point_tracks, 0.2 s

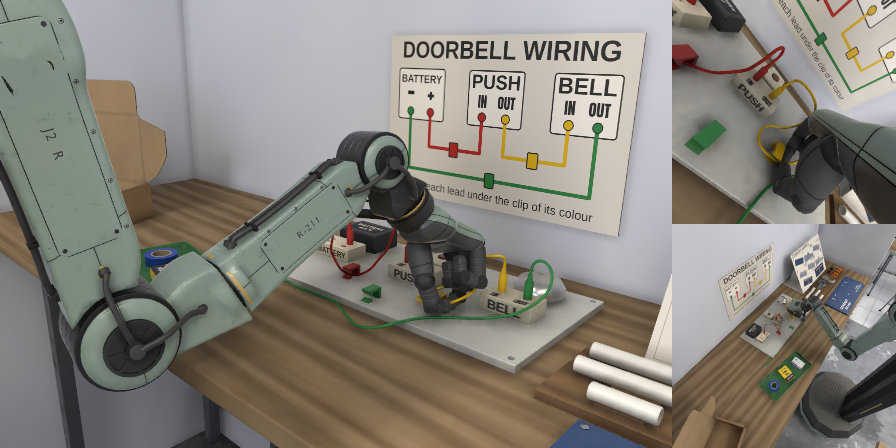R 163 124 850, 19 98 9, 72 -20 66, 0, tips 22 45 129, 25 63 131, 8 54 75, -14 52 67. Camera 377, 0 -96 -29
0: (435.9, 228.0, 0.839)
1: (446.5, 313.5, 0.843)
2: (454.9, 309.3, 0.857)
3: (0.022, 0.045, 0.129)
4: (0.025, 0.063, 0.131)
5: (0.008, 0.054, 0.075)
6: (-0.014, 0.052, 0.067)

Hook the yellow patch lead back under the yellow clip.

0: (442.3, 226.0, 0.848)
1: (452.0, 310.7, 0.852)
2: (460.7, 306.8, 0.865)
3: (0.023, 0.053, 0.125)
4: (0.027, 0.055, 0.127)
